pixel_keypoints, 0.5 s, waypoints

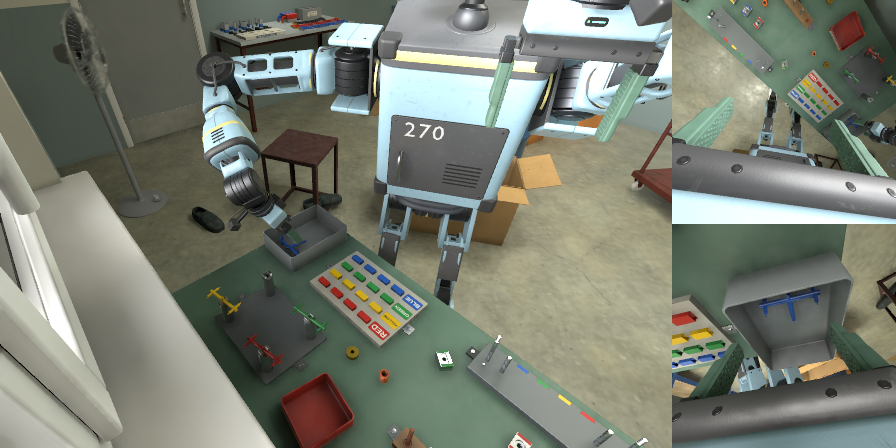R -140 15 985, 34 48 81, -67 -48 57, 99. L 245 -118 413, -1 77 64, -96 -19 22, 110. Base. Camera 1509, 1 -77 -64

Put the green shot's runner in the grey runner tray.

R463517361482598339447554354 L758167499 B500500500
